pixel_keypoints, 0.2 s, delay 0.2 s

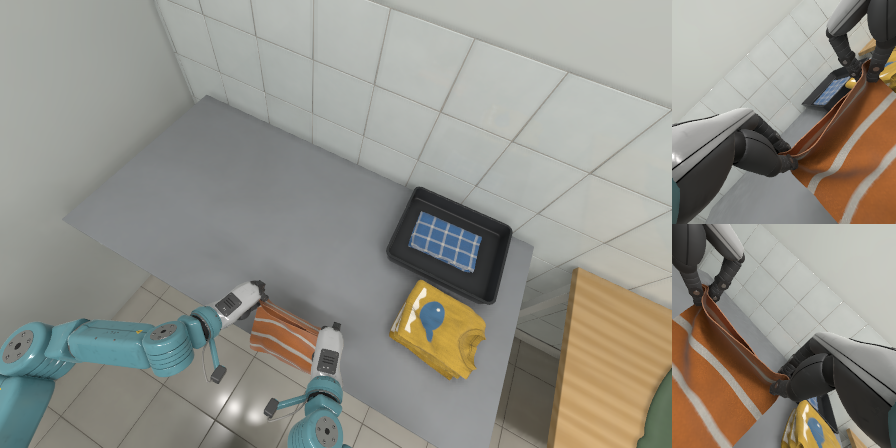R -17 249 680, 3 10 100, 24 -97 9, 0, tips 15 38 125, 18 52 126, 4 47 125. L -172 172 707, 18 18 97, -62 79 -3, 0, tips 16 -39 125, 20 -51 126, 4 -46 125. Base. Camera 1692, 7 -47 -88

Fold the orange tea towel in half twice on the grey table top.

R491683522t500513496i502490497m500498499 L404610522426609519431599518t502479491i499516493m501505496 B500500500
